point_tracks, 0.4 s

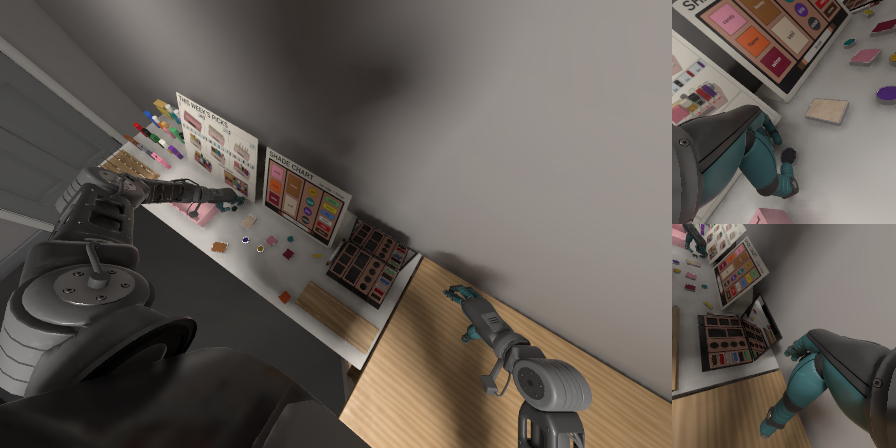R 317 238 586, -1 35 94, -18 -92 35, 96, tips 15 -12 123, 21 106 124, 4 106 125, -13 107 122. L -444 -73 982, 1 37 93, -90 42 -16, 19, tips 17 -23 106, 17 -71 107, 6 -44 75, -10 -40 66. Base. Head 35 69. Camera 896, 0 -36 -93
0: (484.9, 315.3, 0.474)
1: (464.3, 338.2, 0.566)
2: (448.1, 291.1, 0.607)
3: (0.015, -0.012, 0.123)
4: (0.021, 0.106, 0.124)
5: (0.004, 0.106, 0.125)
6: (-0.013, 0.107, 0.122)
10: (220.6, 192.9, 0.870)
11: (229.5, 208.1, 0.979)
12: (238.1, 204.5, 0.985)
13: (0.017, -0.023, 0.106)
14: (0.017, -0.071, 0.107)
15: (0.006, -0.044, 0.075)
16: (-0.010, -0.040, 0.066)
base: (0.000, 0.000, 0.000)
head: (0.610, 1.201)

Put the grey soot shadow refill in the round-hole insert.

0: (484.8, 315.4, 0.474)
1: (464.3, 338.3, 0.566)
2: (448.0, 291.2, 0.607)
10: (221.2, 194.6, 0.876)
11: (229.9, 209.5, 0.985)
12: (238.5, 205.9, 0.991)
15: (0.005, -0.044, 0.074)
16: (-0.010, -0.041, 0.065)
